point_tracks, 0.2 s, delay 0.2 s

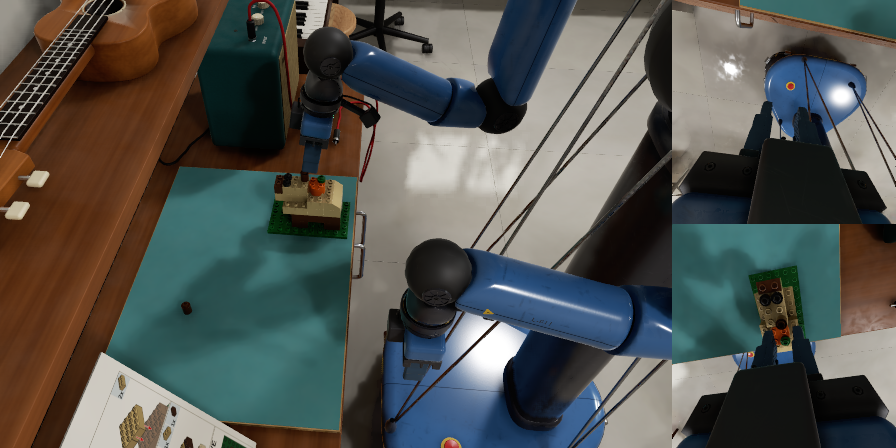R -46 -117 960, -15 64 76, 8 -75 65, 22. L 114 201 765, -1 66 75, 8 -75 66, 30. Base. Camera 1510, 1 -65 -76
0: (318.6, 106.8, 0.869)
1: (309.0, 167.1, 0.946)
2: (311.6, 151.6, 0.973)
10: (424.2, 317.3, 0.674)
11: (412.3, 344.6, 0.781)
12: (412.7, 375.7, 0.748)
base: (0.000, 0.000, 0.000)

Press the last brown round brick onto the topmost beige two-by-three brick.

0: (365.5, 106.1, 0.889)
1: (356.1, 165.9, 0.966)
2: (357.3, 150.9, 0.994)
10: (340.7, 295.2, 0.706)
11: (340.6, 323.8, 0.813)
12: (337.5, 352.8, 0.781)
